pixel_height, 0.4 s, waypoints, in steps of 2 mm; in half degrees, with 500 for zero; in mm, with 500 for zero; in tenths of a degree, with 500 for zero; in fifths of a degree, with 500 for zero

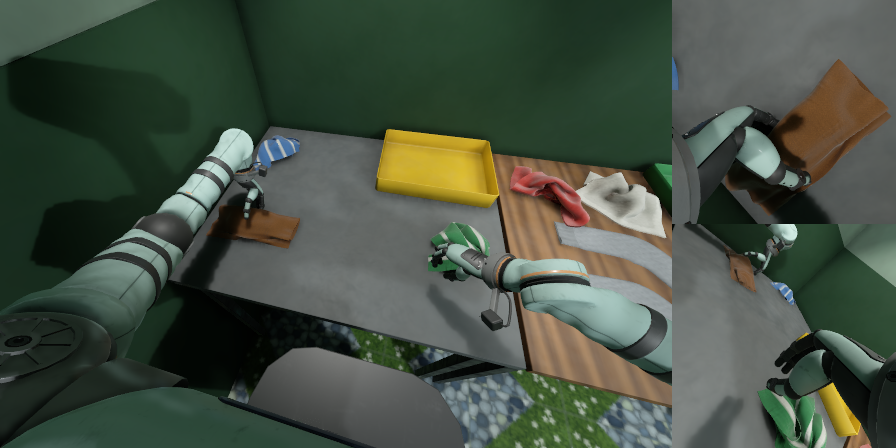R 217 490 229, -9 98 15, -50 -18 85, 18, tips 13 24 104, 18 55 105, 3 54 105. L -260 565 443, -14 65 -75, -12 -76 -64, 61, tips 13 -2 104, 16 -76 105, 4 -76 105. Base. Head 14 49. Camera 1381, -2 81 58, 100 3 0

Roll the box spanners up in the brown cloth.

R441267446500500500501t500500500i500500500m500500500 L253215407498500500514t500500500i503485498m499487499 B500500500 E499500
